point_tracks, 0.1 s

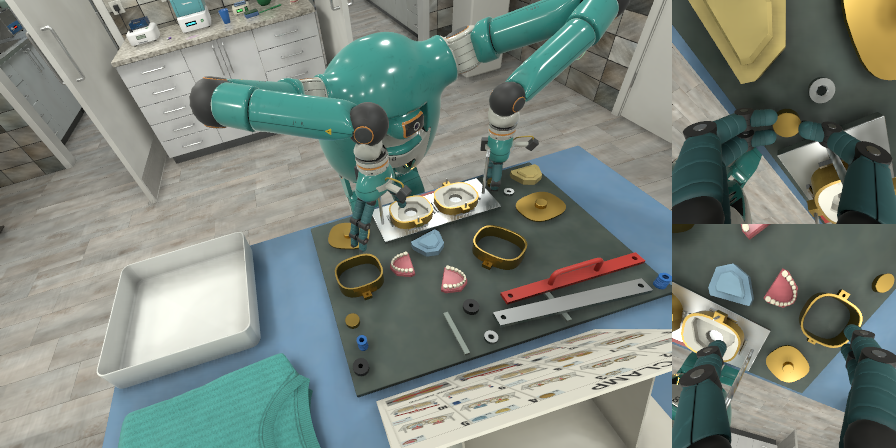R 96 -4 778, 18 70 69, -68 60 -42, 126, tips 0 -75 146, 12 74 147, -12 74 147. L 415 -112 961, 18 68 71, -28 72 -63, 21, tips 0 23 130, 12 -15 131, -12 -15 131. Base. Camera 686, -18 -70 -70
0: (373.7, 176.7, 0.695)
1: (400.6, 201.4, 0.809)
2: (357.4, 242.1, 0.747)
3: (0.000, -0.075, 0.146)
4: (0.012, 0.074, 0.147)
5: (-0.012, 0.074, 0.147)
10: (498.8, 142.3, 0.876)
11: (492.5, 185.6, 0.948)
12: (492.5, 175.5, 0.974)
13: (0.000, 0.023, 0.130)
14: (0.012, -0.015, 0.131)
15: (-0.012, -0.015, 0.131)
base: (0.000, 0.000, 0.000)

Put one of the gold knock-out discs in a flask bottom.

0: (372.3, 181.2, 0.692)
1: (394.0, 206.4, 0.807)
2: (361.9, 245.2, 0.744)
3: (0.000, -0.063, 0.146)
4: (0.012, 0.061, 0.147)
5: (-0.012, 0.061, 0.147)
10: (501.0, 128.7, 0.849)
11: (494.4, 172.6, 0.926)
12: (494.4, 166.1, 0.943)
13: (0.000, 0.016, 0.127)
14: (0.012, -0.008, 0.127)
15: (-0.012, -0.008, 0.128)
